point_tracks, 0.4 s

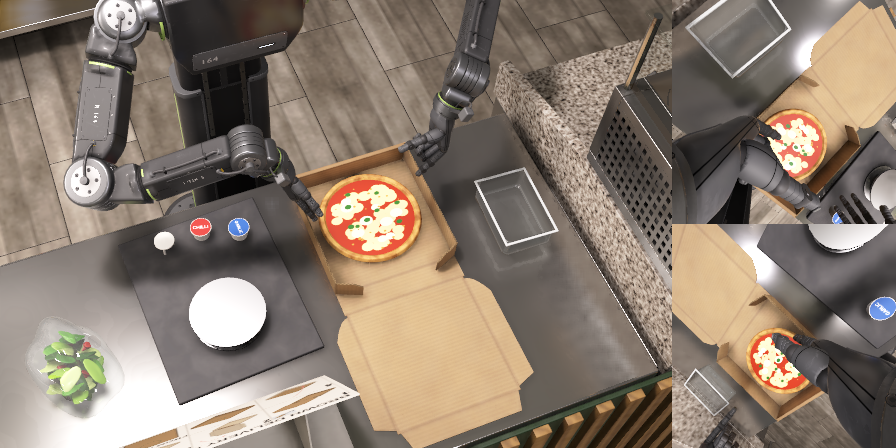R -14 -79 1867, 92 -11 37, -20 68 71, 38, tips 57 74 73, 29 120 82, 5 129 86, -19 121 82, -41 101 73. L 148 -129 1912, -83 55 9, -42 -50 -76, 57, tips 20 6 105, 13 -90 103, 5 -37 68, -9 -34 63, -21 -33 61. Base. Camera 1736, 2 -53 -85
0: (268.8, 188.2, 1.823)
1: (330.6, 171.6, 1.846)
2: (324.7, 192.7, 1.887)
3: (0.057, 0.074, 0.073)
4: (0.029, 0.120, 0.082)
5: (0.005, 0.129, 0.086)
6: (-0.019, 0.121, 0.082)
7: (-0.041, 0.101, 0.073)
10: (460.6, 123.7, 1.901)
11: (402.6, 146.8, 1.883)
12: (416.5, 168.1, 1.942)
13: (0.020, 0.006, 0.105)
14: (0.013, -0.090, 0.103)
15: (0.005, -0.037, 0.068)
16: (-0.009, -0.034, 0.063)
17: (-0.021, -0.033, 0.061)
base: (0.000, 0.000, 0.000)

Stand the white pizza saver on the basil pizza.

0: (268.9, 188.3, 1.823)
1: (330.8, 171.2, 1.846)
2: (324.7, 193.1, 1.888)
3: (0.061, 0.066, 0.078)
4: (0.026, 0.116, 0.086)
5: (0.005, 0.124, 0.091)
7: (-0.041, 0.103, 0.071)
10: (460.7, 123.8, 1.901)
11: (402.3, 146.4, 1.882)
12: (416.9, 168.7, 1.943)
13: (0.012, 0.011, 0.103)
14: (0.013, -0.089, 0.104)
15: (0.005, -0.037, 0.062)
16: (-0.008, -0.034, 0.056)
17: (-0.018, -0.033, 0.050)
